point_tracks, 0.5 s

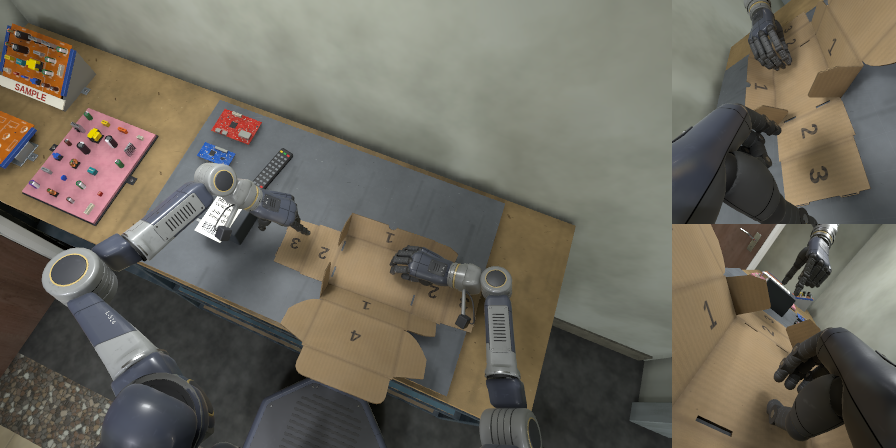R 163 125 1087, -47 15 87, -80 -49 -35, 19, tips 15 30 123, 21 65 125, 4 65 125, -12 65 122, -28 67 109. L -125 13 1044, 4 38 92, -99 -10 9, 67, tips 15 9 124, 15 -102 125, 7 -44 74, -10 -40 66, -21 -39 60. Base. Camera 1949, 0 -38 -93
0: (430.8, 269.4, 0.983)
1: (405.0, 275.6, 1.094)
2: (393.5, 268.6, 1.081)
3: (0.015, 0.030, 0.123)
4: (0.021, 0.065, 0.125)
5: (0.004, 0.065, 0.125)
6: (-0.012, 0.065, 0.122)
7: (-0.028, 0.067, 0.109)
10: (275.3, 208.2, 0.934)
11: (266.3, 226.7, 1.048)
12: (301.2, 230.3, 1.041)
13: (0.015, 0.009, 0.124)
14: (0.015, -0.102, 0.125)
15: (0.007, -0.044, 0.074)
16: (-0.010, -0.040, 0.066)
17: (-0.021, -0.039, 0.060)
base: (0.000, 0.000, 0.000)

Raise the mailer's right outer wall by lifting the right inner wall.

0: (430.1, 270.8, 0.993)
1: (409.0, 279.6, 1.109)
2: (389.2, 267.7, 1.086)
3: (0.012, 0.002, 0.126)
5: (0.004, 0.065, 0.126)
6: (-0.012, 0.066, 0.122)
10: (274.2, 215.8, 1.019)
11: (279.5, 234.2, 1.132)
12: (297.6, 234.0, 1.122)
13: (0.016, -0.017, 0.107)
14: (0.016, -0.077, 0.107)
15: (0.007, -0.043, 0.075)
